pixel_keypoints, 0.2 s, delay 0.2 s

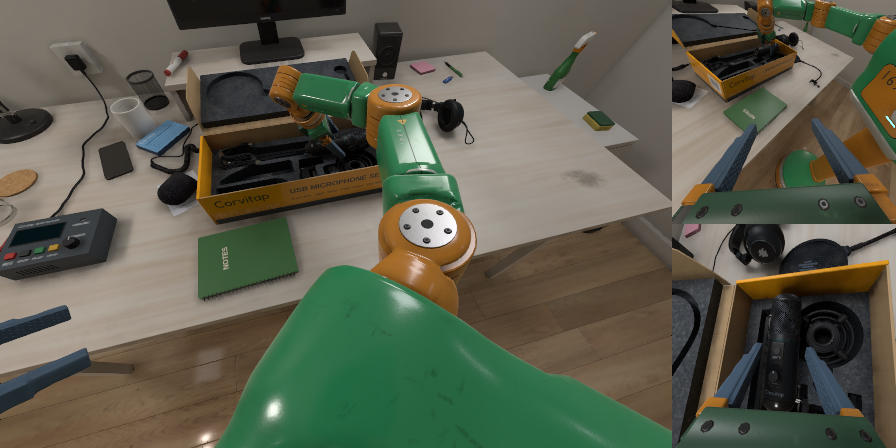R 3 -215 639, 39 10 92, 24 95 -21, 63. L -287 120 256, 59 -21 78, 80 29 -53, 80. Camera 518, 0 -53 -85

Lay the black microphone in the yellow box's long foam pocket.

R480343507497357506505398507 L076822501238711501219634500
